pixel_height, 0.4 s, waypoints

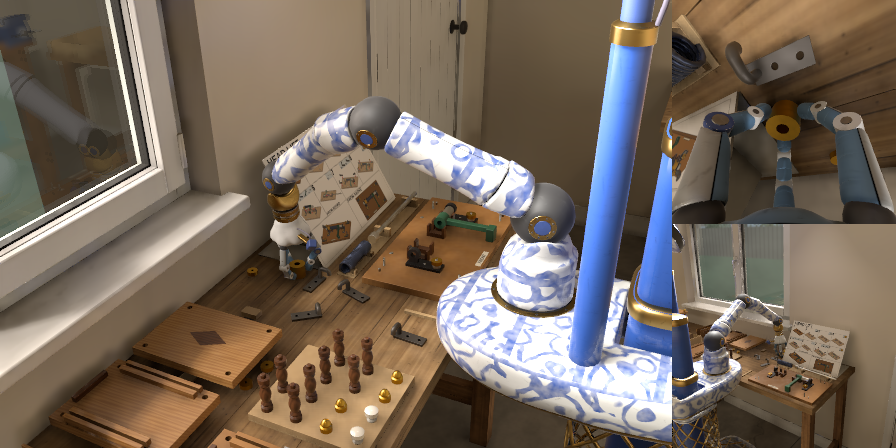R -132 870 1408, 8 99 13, -99 9 -10, 36, tips 0 -25 147, 22 13 147, -23 14 146. Base. Camera 893, -2 47 88, 100 5 0

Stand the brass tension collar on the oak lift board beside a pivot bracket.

R296266024500500500483t500508497i491495497m508495497 B500500500
